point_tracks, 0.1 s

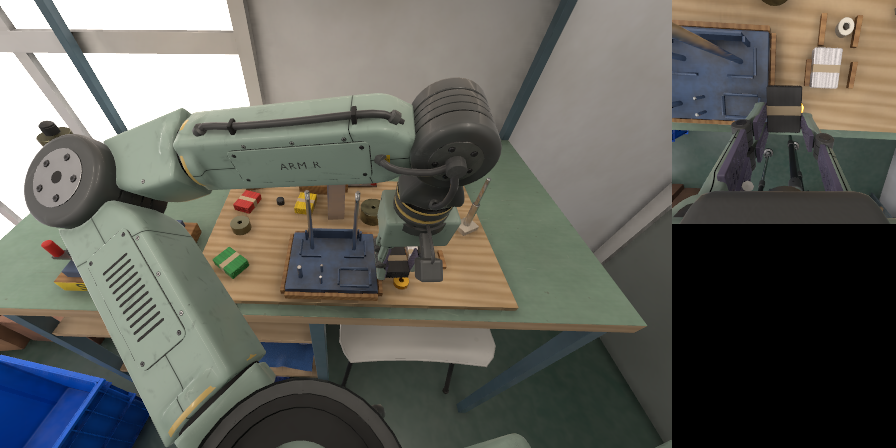R 98 61 444, 0 56 83, 100 -2 1, 39. Base. Head -17 47. Camera 455, 0 -68 -73
0: (414.3, 217.7, 0.344)
1: (378.0, 261.4, 0.444)
2: (415.2, 260.8, 0.444)
base: (0.000, 0.000, 0.000)
head: (-0.303, 0.816)

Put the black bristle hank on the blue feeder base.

0: (374.0, 214.9, 0.345)
1: (348.1, 259.1, 0.444)
2: (383.4, 259.6, 0.443)
